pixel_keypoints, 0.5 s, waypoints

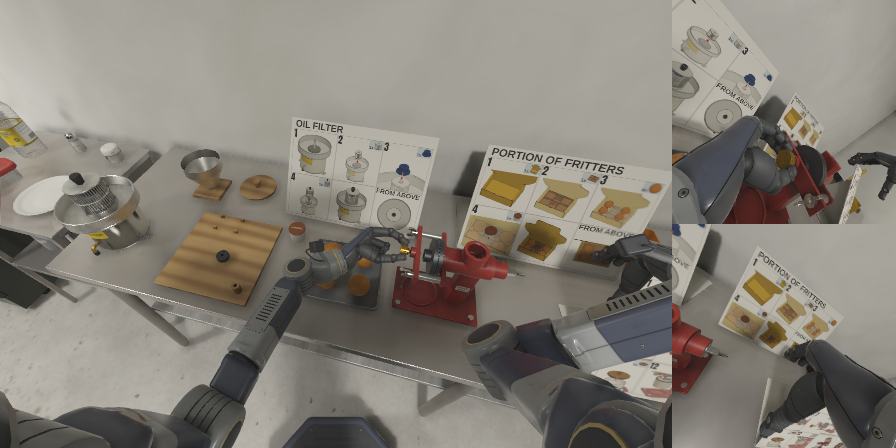R 476 103 506, 0 64 76, 42 -69 58, 96, tips 15 -12 123, 21 106 124, 4 106 125, -13 107 122, -28 104 102. L 149 58 649, 97 20 -17, -26 80 -55, 20, tips 16 -29 124, 24 -63 125, 6 -66 125, -10 -40 58, -22 -40 53. Base. Head 0 50. Camera 1526, 0 -64 -77

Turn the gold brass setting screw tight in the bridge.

R826525501t500500500 L513520500563550496565524505t500504500i500496500m499496500r500500501l500500500 B500500500
